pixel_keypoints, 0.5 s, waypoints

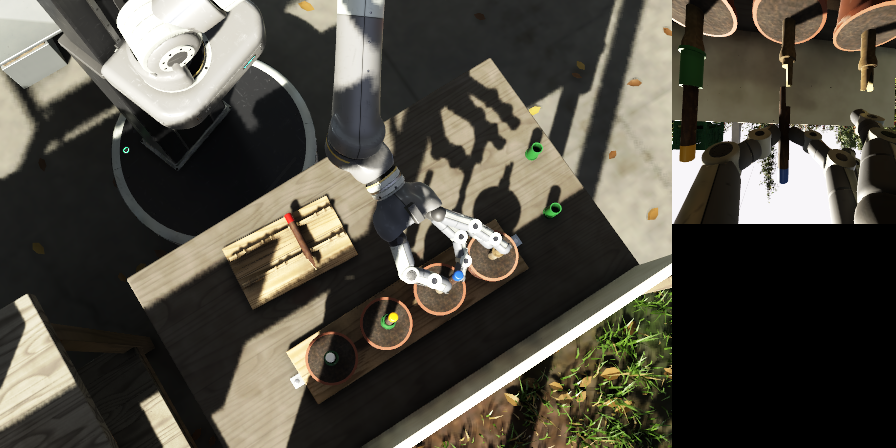R 188 85 1186, 57 79 20, 79 -60 11, 7, tips 0 -16 175, 30 96 176, 0 14 177, -30 95 176. Base. Camera 1443, -1 -19 -98

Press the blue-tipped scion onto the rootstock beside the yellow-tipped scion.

R570494525604583525614573524t500531482i500500500m500453469r500500500 B500500500
